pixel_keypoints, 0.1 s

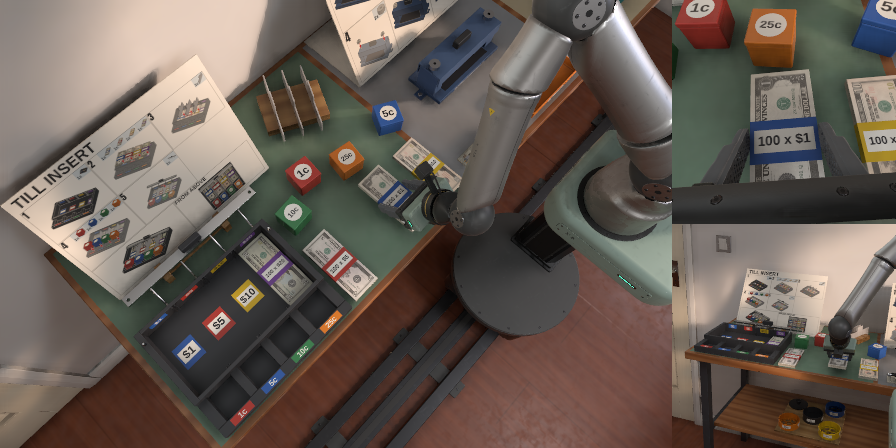R 129 -59 1081, -50 -19 85, 69 -68 25, 66. Base. Camera 1038, 1 -33 -94

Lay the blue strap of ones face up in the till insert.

R596462459546469463571431462 B500500500
